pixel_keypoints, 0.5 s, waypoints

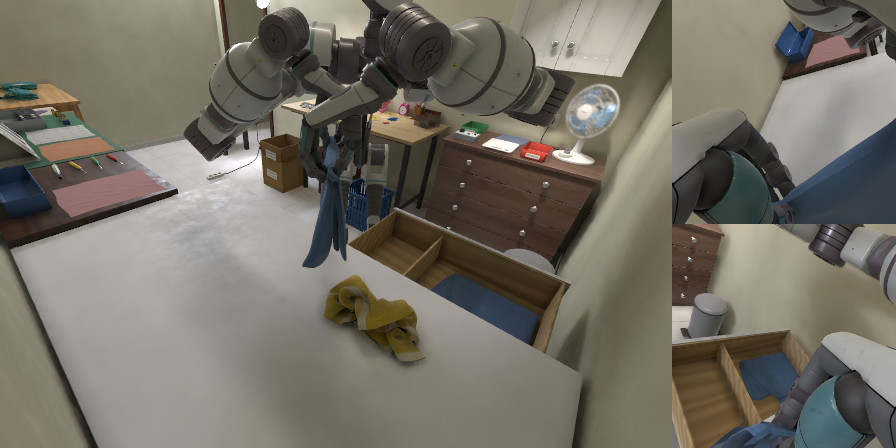R 1 -204 749, -5 82 56, 100 9 -3, 3, tips 17 35 153, 27 57 153, 6 61 155. L -12 -104 587, -6 84 54, 100 9 -2, 4, tips 20 -47 151, 30 -70 154, 6 -71 154. Base. Camera 736, 5 -83 -55

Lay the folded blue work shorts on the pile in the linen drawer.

R502298501496376500502376501t507529491i502486494m501490495 L495321500497419500488417500t504480493i499516494m500508497 B502502618
